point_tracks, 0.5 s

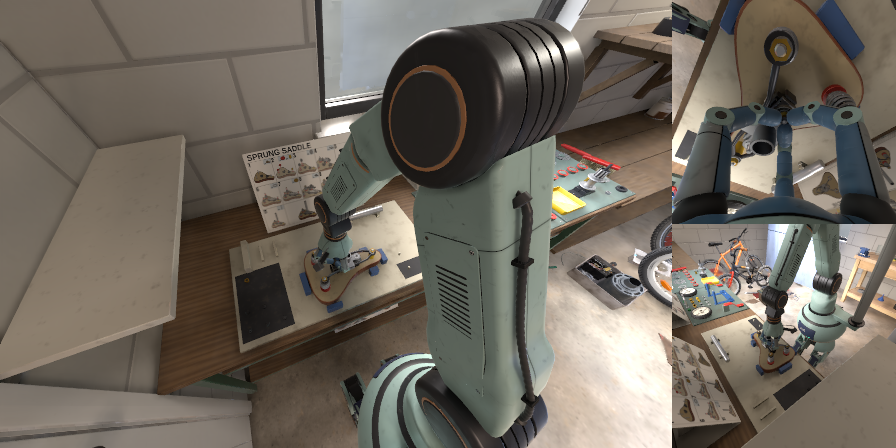R -1 119 696, 0 63 77, -53 -65 54, 9, tips 0 -12 133, 11 6 133, -10 7 133. Base. Head -22 51. Camera 709, 0 -63 -77
0: (334.3, 238.8, 0.603)
1: (337.1, 264.6, 0.689)
2: (332.1, 257.7, 0.704)
3: (0.000, -0.012, 0.133)
4: (0.011, 0.006, 0.133)
5: (-0.010, 0.007, 0.133)
base: (0.000, 0.000, 0.000)
head: (-0.376, 0.886)

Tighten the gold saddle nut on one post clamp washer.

0: (334.3, 239.0, 0.604)
1: (340.0, 265.1, 0.688)
2: (329.2, 257.3, 0.706)
3: (0.000, -0.019, 0.133)
4: (0.017, 0.009, 0.133)
5: (-0.016, 0.010, 0.133)
head: (-0.375, 0.886)
